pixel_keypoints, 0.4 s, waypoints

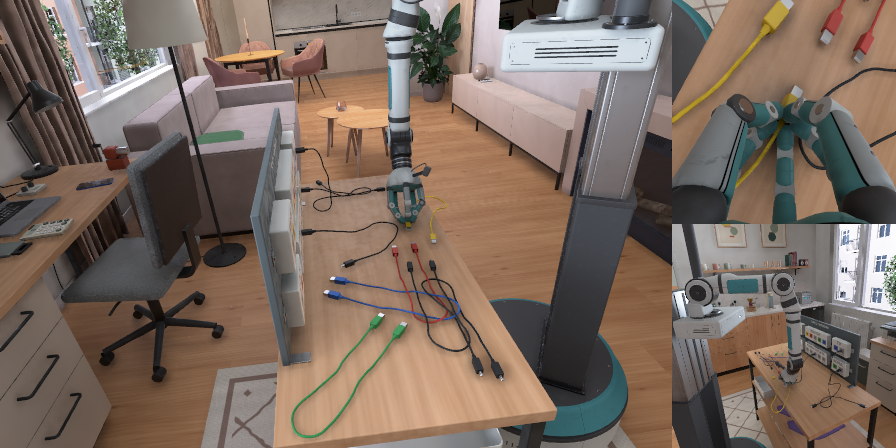R 209 -16 1203, 7 99 -14, -93 12 35, 13, tips 0 -14 146, 11 -4 144, 9 12 146, -7 12 146, -13 -5 145. Base. Camera 1410, -9 -87 -48

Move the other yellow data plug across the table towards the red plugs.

R566432501573491503566492499t500503499i500501500m498498498r501497499l502502499 B500500500
